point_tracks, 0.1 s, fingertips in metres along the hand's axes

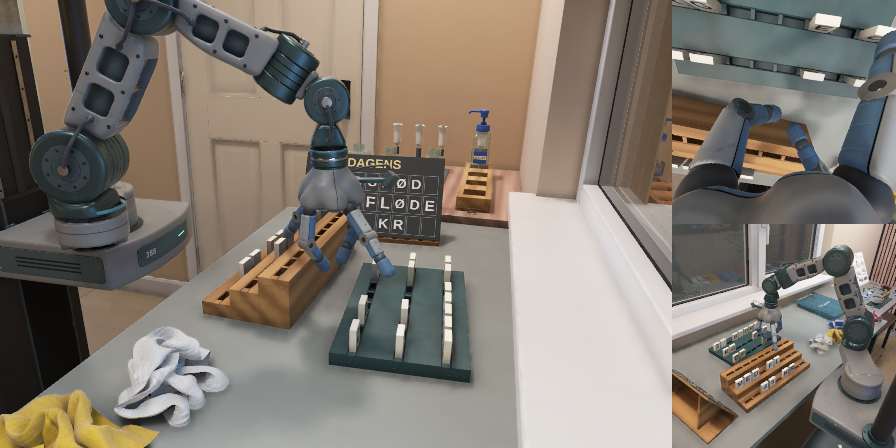R -5 58 857, 3 95 32, -75 24 -62, 18, tips 0 -18 157, 124 0 138, 0 19 158, -124 0 138. Base. Camera 449, 1 -94 -33
0: (329.6, 188.5, 0.819)
1: (340.5, 254.3, 0.869)
2: (323.7, 260.5, 0.845)
3 thumb: (0.000, -0.018, 0.157)
4 index: (0.124, 0.000, 0.138)
5 middle: (0.000, 0.019, 0.158)
6 ring: (-0.124, 0.000, 0.138)
base: (0.000, 0.000, 0.000)

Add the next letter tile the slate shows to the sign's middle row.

0: (343.1, 198.3, 0.803)
1: (354.5, 266.1, 0.848)
2: (333.3, 269.9, 0.835)
